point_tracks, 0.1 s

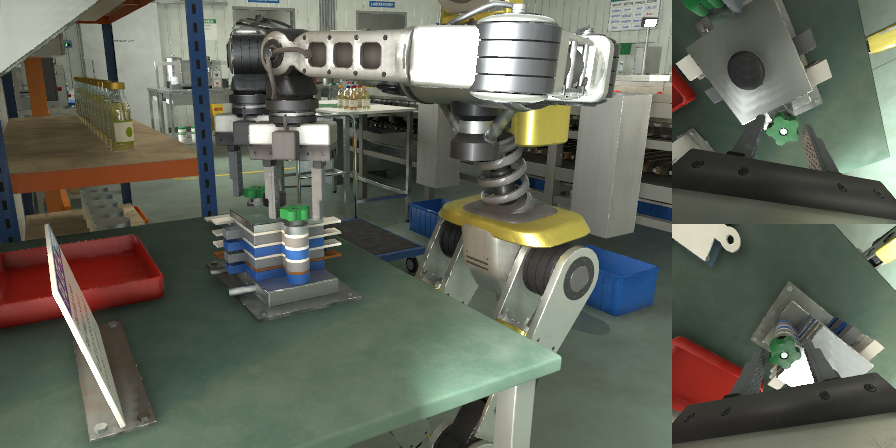R -129 -57 918, 1 96 27, 97 5 -22, 52. L -56 -19 785, 1 96 27, 98 5 -21, 51. Base. Camera 328, -1 -96 -27
0: (251.5, 113.2, 0.886)
1: (234.7, 187.4, 0.926)
2: (276.4, 189.0, 0.910)
10: (291.9, 121.8, 0.753)
11: (319.9, 210.1, 0.778)
12: (270.5, 208.1, 0.793)
base: (0.000, 0.000, 0.000)

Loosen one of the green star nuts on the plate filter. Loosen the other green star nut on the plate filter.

0: (251.6, 113.2, 0.886)
1: (236.1, 186.7, 0.930)
2: (275.2, 189.6, 0.906)
10: (292.3, 121.7, 0.753)
11: (320.8, 211.1, 0.773)
12: (270.4, 206.8, 0.799)
